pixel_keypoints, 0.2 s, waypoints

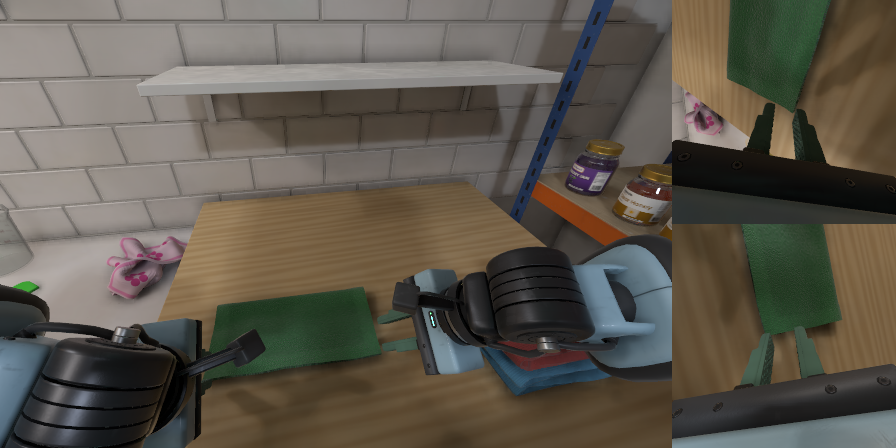R 78 156 423, -48 43 76, -14 -90 42, 25. L -175 191 382, -10 36 93, 15 93 -35, 22. Base. Head -9 34. Camera 1260, 0 -83 -57

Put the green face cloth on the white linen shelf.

R616614470557678470550623485 L317725473361742474361688479 B500500500 E499500
